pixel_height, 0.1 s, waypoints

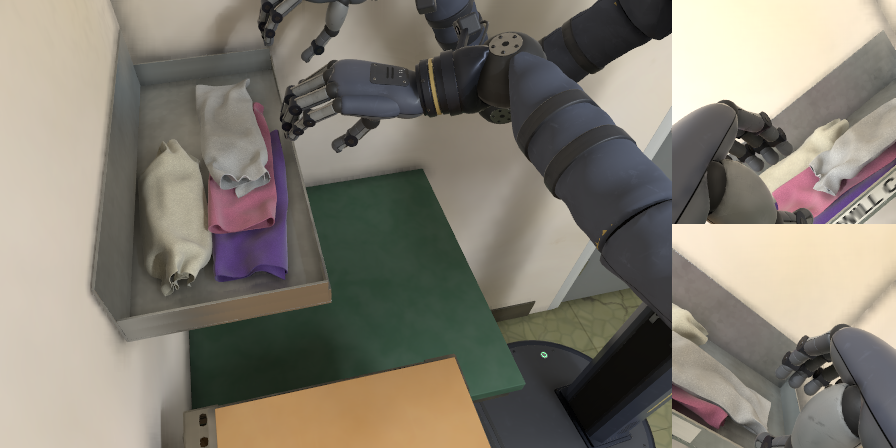R -69 394 673, -56 82 -10, -80 -57 -19, 49, tips 15 15 124, 21 79 125, 4 79 126, -13 79 122, -27 82 109. L -23 392 478, -56 83 7, 82 56 -5, 49, tips 14 -15 125, 21 -79 126, 4 -79 126, -13 -79 122, -28 -81 109. Camera 818, 0 76 64, 100 1 0

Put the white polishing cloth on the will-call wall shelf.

R297046422503501494503t501498500i500502500m500501500r500502500l500501500 L327132424499499500503t500502500i500498500m500498500r500498500l500499500
